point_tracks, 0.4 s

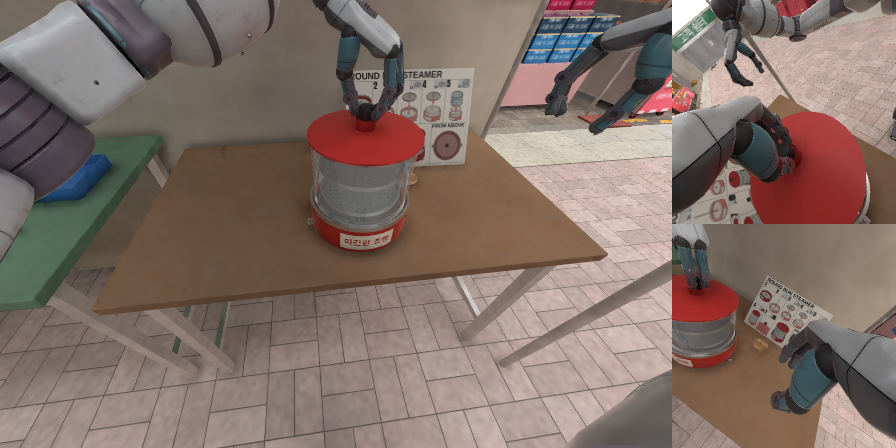R 421 -192 424, -17 72 68, -30 -69 66, 54, tips 21 21 153, 34 95 155, 9 96 154. L 59 -227 476, 0 68 73, -97 -16 16, 21, tips 22 -37 153, 34 -79 155, 8 -78 154. Base. Camera 493, 0 -69 -73
0: (650.4, 24.2, 0.343)
1: (600.2, 120.9, 0.400)
2: (559.2, 104.0, 0.449)
3: (0.021, 0.021, 0.153)
4: (0.034, 0.095, 0.155)
5: (0.009, 0.096, 0.154)
10: (371.7, 27.5, 0.388)
11: (354.9, 104.9, 0.479)
12: (375.7, 106.7, 0.472)
13: (0.022, -0.037, 0.153)
14: (0.034, -0.079, 0.155)
15: (0.008, -0.078, 0.154)
base: (0.000, 0.000, 0.000)

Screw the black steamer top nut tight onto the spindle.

0: (650.6, 24.2, 0.343)
1: (600.6, 121.1, 0.400)
2: (559.2, 103.9, 0.449)
3: (0.021, 0.020, 0.153)
4: (0.034, 0.096, 0.155)
10: (372.9, 27.5, 0.388)
11: (355.0, 105.1, 0.478)
12: (376.8, 107.0, 0.472)
13: (0.022, -0.036, 0.153)
14: (0.034, -0.081, 0.155)
15: (0.008, -0.079, 0.154)
